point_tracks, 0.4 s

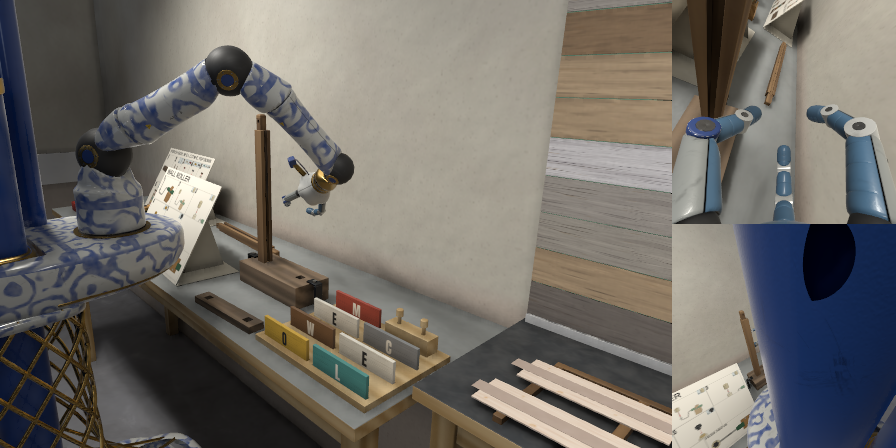R -98 -66 1355, -41 25 87, 86 -21 47, 59, tips 0 -37 147, 33 19 147, -32 18 147. Base. Camera 497, 2 -96 -27
0: (316.1, 185.6, 1.250)
1: (286.7, 201.9, 1.336)
2: (312.1, 196.7, 1.373)
3: (0.000, -0.037, 0.147)
4: (0.033, 0.019, 0.147)
5: (-0.032, 0.018, 0.147)
base: (0.000, 0.000, 0.000)

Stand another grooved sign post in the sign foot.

0: (315.7, 153.1, 1.299)
1: (299.4, 185.1, 1.384)
2: (324.0, 177.2, 1.412)
3: (0.000, -0.038, 0.147)
5: (-0.032, 0.019, 0.147)
